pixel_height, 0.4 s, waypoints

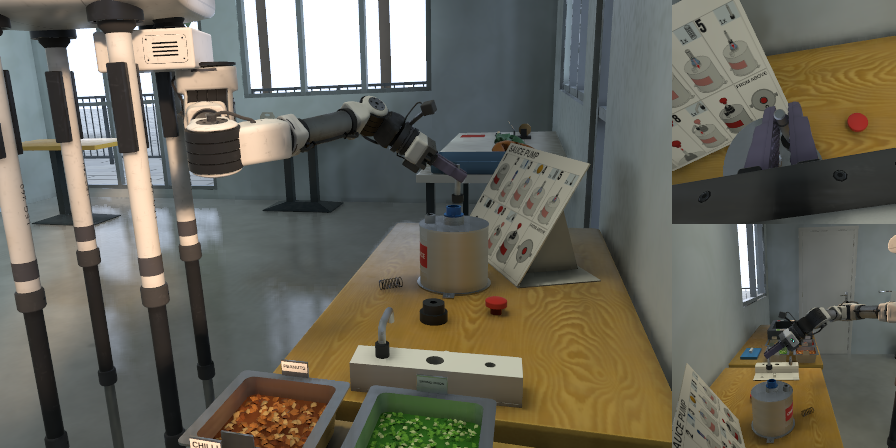R 246 209 1192, 82 57 -8, -14 6 -99, 10. Base. Camera 467, -1 25 97, 100 5 0

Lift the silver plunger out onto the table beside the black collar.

R468226179494513501490 B500500500
